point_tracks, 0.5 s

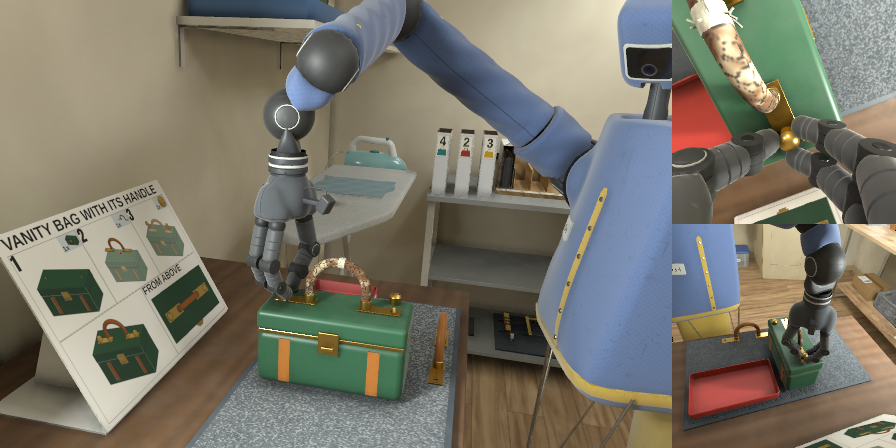R -80 93 888, -4 96 27, -64 18 -75, 7, tips 0 -15 176, 15 16 178, -15 12 177. Camera 496, 5 -96 -27
0: (286.4, 208.5, 0.856)
1: (290.9, 279.2, 0.898)
2: (279.1, 283.5, 0.878)
3: (0.000, -0.015, 0.176)
4: (0.015, 0.016, 0.178)
5: (-0.015, 0.012, 0.177)

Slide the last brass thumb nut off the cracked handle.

0: (285.2, 207.0, 0.856)
1: (283.0, 277.6, 0.897)
2: (284.1, 282.1, 0.878)
3: (0.000, -0.005, 0.172)
4: (0.015, 0.006, 0.174)
5: (-0.015, 0.007, 0.175)
